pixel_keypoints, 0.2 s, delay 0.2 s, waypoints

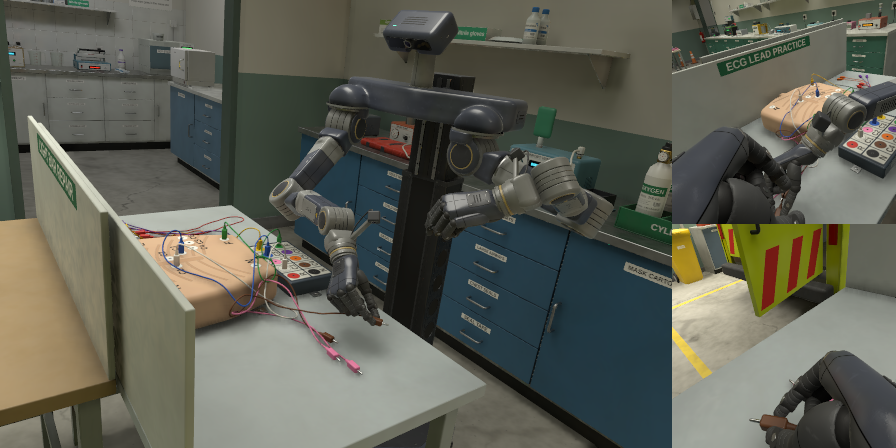R 75 189 1062, 55 84 -2, -43 26 -87, 1, tips 15 36 125, 16 59 126, 7 45 63, -10 42 56, -22 41 51. L 206 16 1033, -34 62 70, 94 23 25, 11, tips 15 -28 125, 15 -65 126, 7 -43 74, -10 -41 66, -21 -39 60. Base. Camera 590, 10 -94 -33

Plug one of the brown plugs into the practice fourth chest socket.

R507521489535594503533598508t502522492i504478491m500500500r500501499l500500500 L633451500607513499596509501t500499500i500500500m500500499r500500500l499500500 B500500500
